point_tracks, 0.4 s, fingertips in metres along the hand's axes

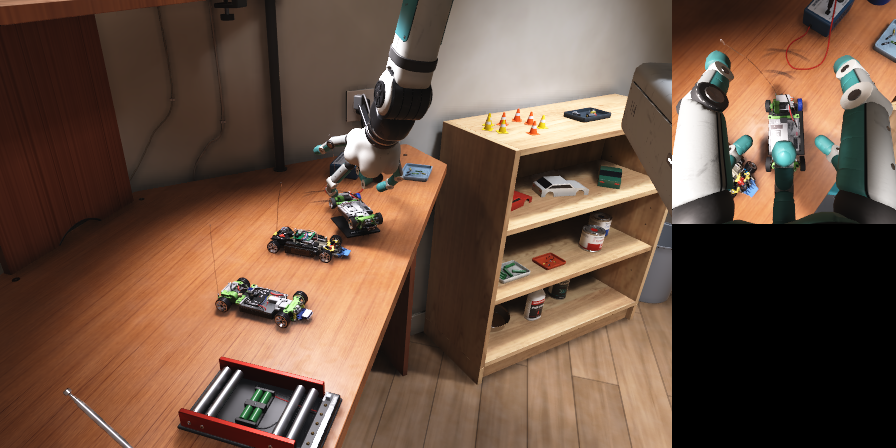R 39 -82 976, -24 44 86, 76 64 -12, 96, tips 0 -97 144, 88 -28 145, 30 41 147, 13 -17 93, -49 -16 147. Camera 475, -1 -89 -46
0: (374.7, 144.7, 0.872)
1: (332.6, 161.6, 0.983)
2: (378.4, 199.6, 0.969)
3 thumb: (0.000, -0.097, 0.144)
4 index: (0.088, -0.028, 0.145)
5 middle: (0.030, 0.041, 0.147)
6 ring: (0.013, -0.017, 0.093)
7 little: (-0.049, -0.016, 0.147)

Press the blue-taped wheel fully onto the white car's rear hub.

0: (370.0, 155.7, 0.894)
1: (327.1, 161.9, 1.003)
2: (371.5, 199.9, 1.005)
4 index: (0.088, -0.029, 0.145)
5 middle: (0.029, 0.041, 0.147)
6 ring: (0.013, -0.016, 0.093)
